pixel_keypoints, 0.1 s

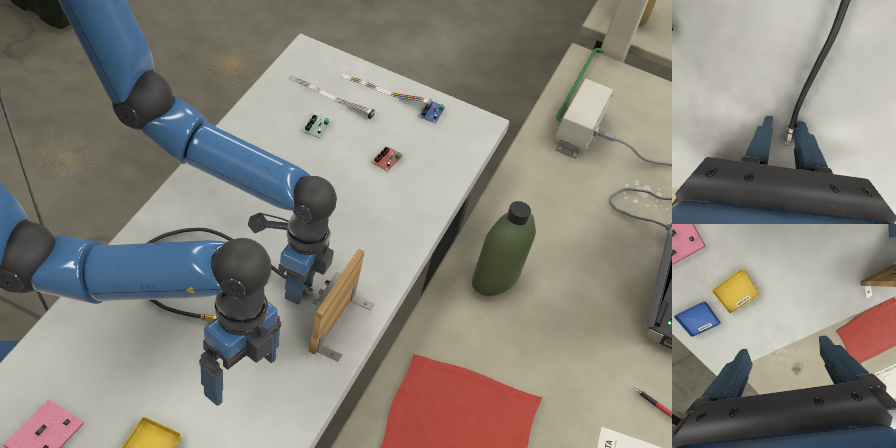R -134 209 1577, -7 69 72, 68 -50 54, 94. L -64 111 1943, -12 67 73, 45 -62 65, 32. Base. Camera 1517, 12 -67 -73

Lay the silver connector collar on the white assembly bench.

R405640500 L470526500 B500500500
